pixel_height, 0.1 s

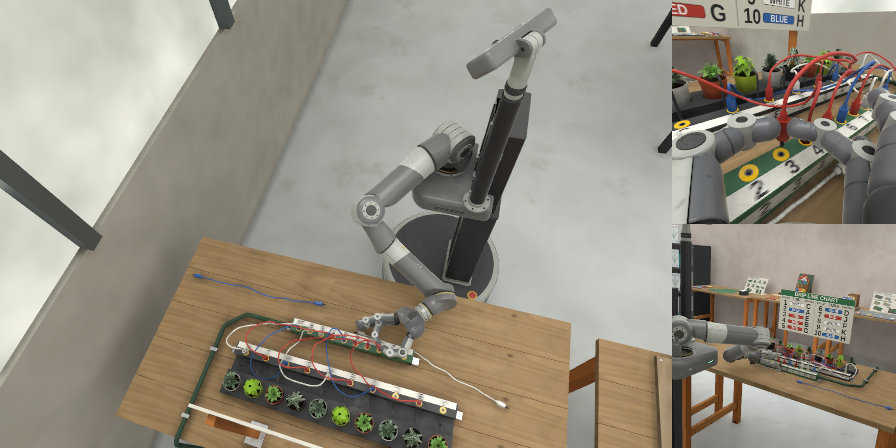R 7 1463 368, -82 6 -58, -58 0 82, 5, tips 0 -16 158, 30 95 176, 0 13 160, -30 96 176. Base. Camera 1547, -8 86 50, 100 9 0

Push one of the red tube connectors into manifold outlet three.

R378346079500500500495t500516490i500500500m500474483r500500500 B500500500
